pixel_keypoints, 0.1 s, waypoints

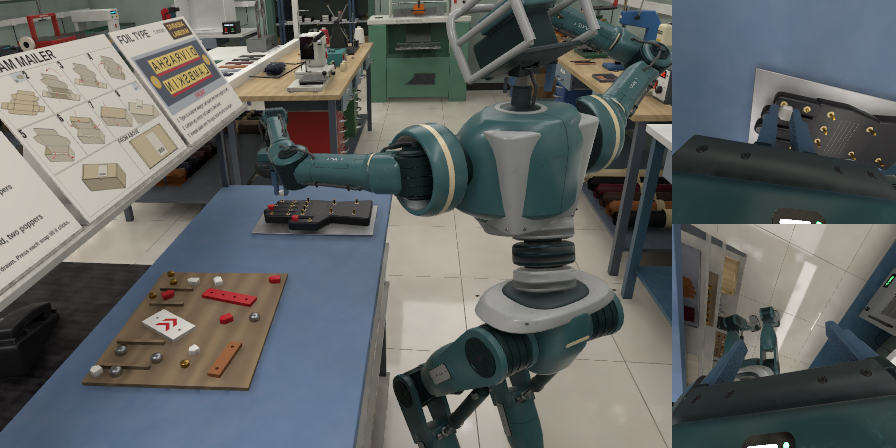R 524 -360 1464, 4 90 43, 90 -22 38, 110. L -158 -96 1574, 4 91 41, 99 2 -14, 17. Base. Camera 646, -5 -90 -43

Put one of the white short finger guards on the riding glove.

R698229500 L441389500450449500440449499 B500500500
